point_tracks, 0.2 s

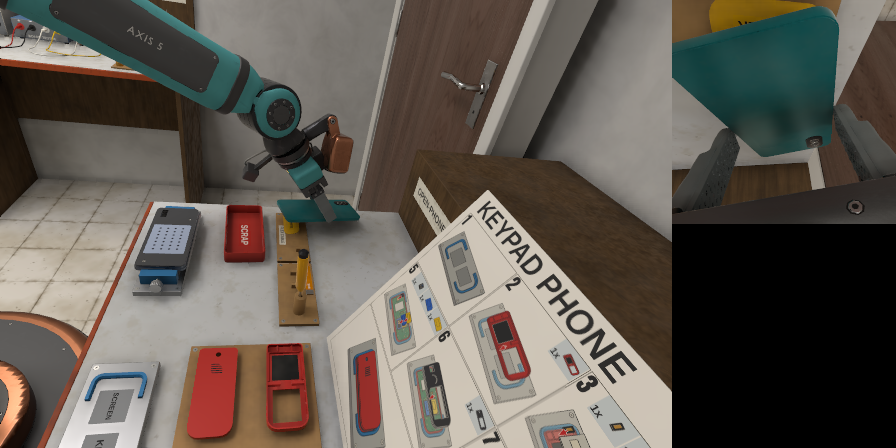R -30 -40 743, 35 64 69, -41 -55 72, 74. Camera 450, 15 -81 -57
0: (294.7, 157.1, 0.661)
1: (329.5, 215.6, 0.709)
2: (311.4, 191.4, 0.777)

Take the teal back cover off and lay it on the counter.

0: (317.5, 166.1, 0.696)
1: (350.7, 221.7, 0.734)
2: (342.2, 199.1, 0.801)
